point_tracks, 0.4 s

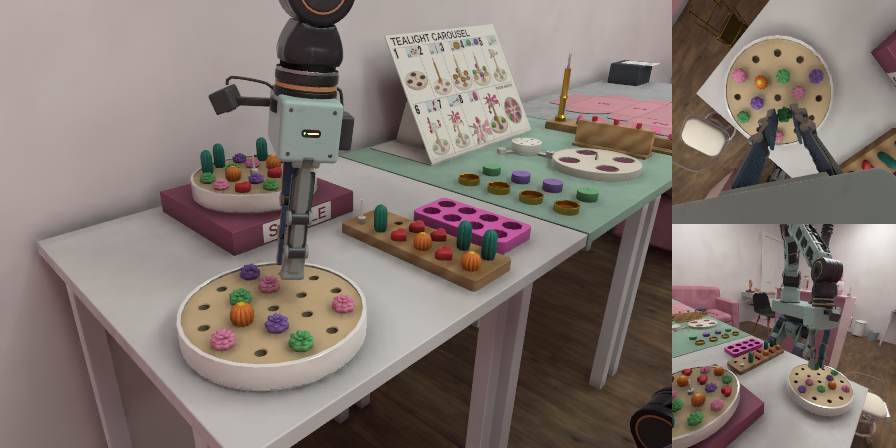R -51 35 611, -11 92 38, -22 -40 89, 25. Camera 377, -2 -91 -41
0: (299.1, 151.4, 0.565)
1: (293.0, 262.4, 0.591)
2: (287.1, 244.8, 0.631)

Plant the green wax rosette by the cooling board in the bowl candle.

0: (291.3, 173.2, 0.541)
1: (239.2, 274.1, 0.566)
2: (244.3, 256.7, 0.601)
